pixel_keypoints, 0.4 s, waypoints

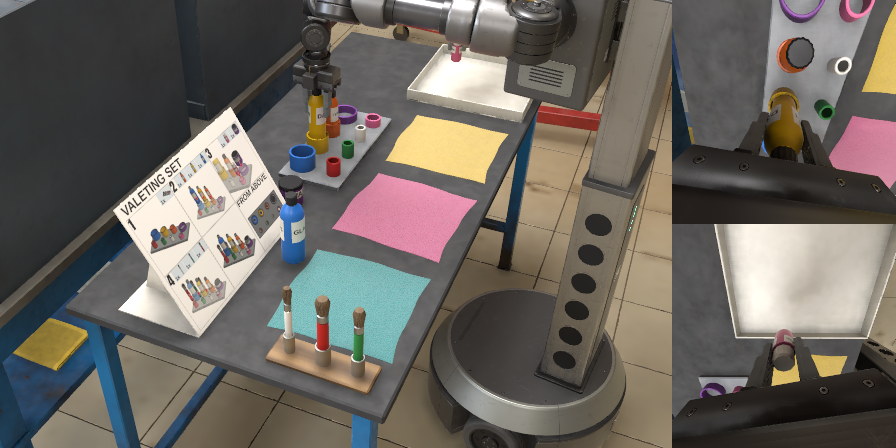R 339 -498 2210, 0 80 60, 98 11 -14, 28. L -47 -288 1998, 0 80 61, 88 28 -37, 43. Base. Camera 1110, 0 -80 -60

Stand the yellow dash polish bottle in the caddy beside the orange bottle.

R623171500613232500627234500 L480270503491338504471330502 B500500500
